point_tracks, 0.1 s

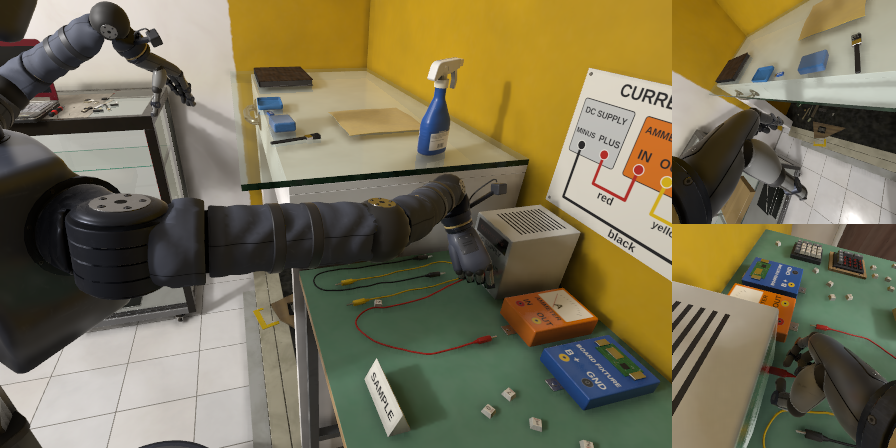R 331 120 882, 36 61 70, 12 72 -69, 10, tips 19 28 107, 18 63 108, 6 44 64, -10 42 57, -22 41 51. L -410 -296 980, -2 86 52, -47 45 -76, 96, tips 15 12 123, 21 -106 124, 4 -106 125, -13 -107 122, -28 -104 102. Camera 599, 2 -86 -52
0: (475.2, 245.4, 0.798)
1: (478.3, 270.3, 0.893)
2: (483.4, 281.0, 0.872)
3: (0.019, 0.028, 0.107)
4: (0.018, 0.063, 0.108)
5: (0.006, 0.044, 0.064)
6: (-0.010, 0.042, 0.057)
7: (-0.022, 0.041, 0.051)
10: (162.5, 54.1, 0.918)
11: (153.8, 110.8, 0.936)
12: (189.9, 100.7, 1.024)
13: (0.015, 0.012, 0.123)
14: (0.021, -0.106, 0.124)
15: (0.004, -0.106, 0.125)
16: (-0.013, -0.107, 0.122)
17: (-0.028, -0.104, 0.102)

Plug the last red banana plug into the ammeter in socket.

0: (474.4, 240.7, 0.784)
1: (477.3, 266.0, 0.880)
2: (482.8, 277.2, 0.858)
3: (0.018, 0.028, 0.106)
4: (0.018, 0.065, 0.108)
5: (0.006, 0.044, 0.071)
6: (-0.010, 0.040, 0.061)
7: (-0.021, 0.040, 0.056)
10: (162.6, 54.1, 0.918)
11: (153.9, 110.8, 0.936)
12: (190.0, 100.6, 1.024)
